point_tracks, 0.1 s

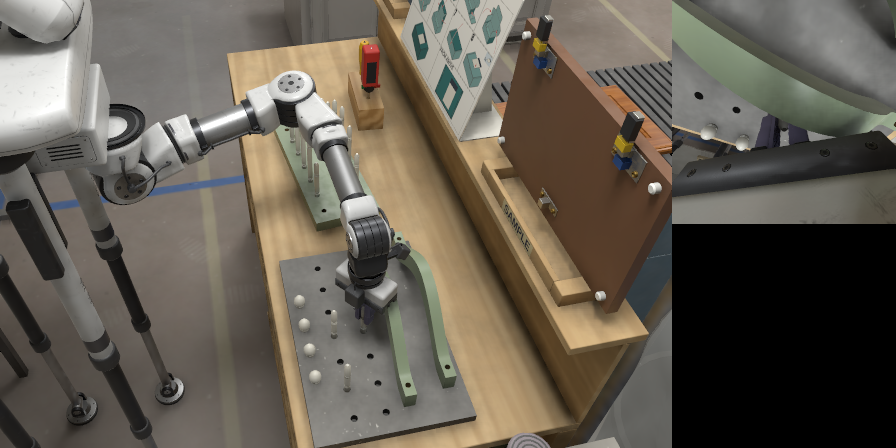R 56 178 1221, 0 69 72, 77 46 -44, 11. Camera 1079, 0 -69 -72
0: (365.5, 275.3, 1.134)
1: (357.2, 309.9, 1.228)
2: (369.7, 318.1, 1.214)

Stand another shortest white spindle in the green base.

0: (365.7, 271.1, 1.126)
1: (359.6, 307.7, 1.217)
2: (367.7, 313.1, 1.208)
